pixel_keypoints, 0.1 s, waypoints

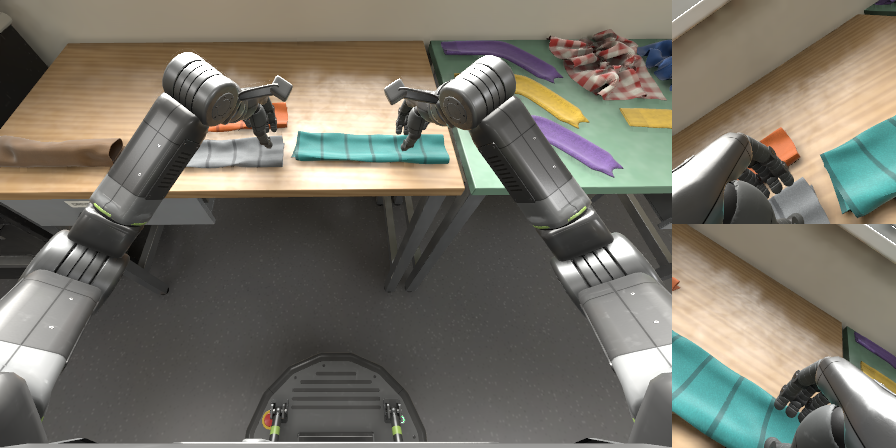R 139 -179 612, -15 45 88, -2 -89 45, 28, tips 15 25 124, 21 68 125, 4 69 125, -12 69 122, -28 71 109. L -138 -185 616, 14 45 88, 0 89 -45, 28, tips 15 -26 124, 21 -68 125, 4 -68 125, -13 -69 122, -28 -70 109. Base. Head 0 52. Camera 1270, 0 -50 -86

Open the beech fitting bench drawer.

R591295500568380502565358498t500500500i500500500m500500500r500500500l500500500 L409291500432380498434350502t500500500i500500500m500500500r500500500l500500500 B451562502 E499500
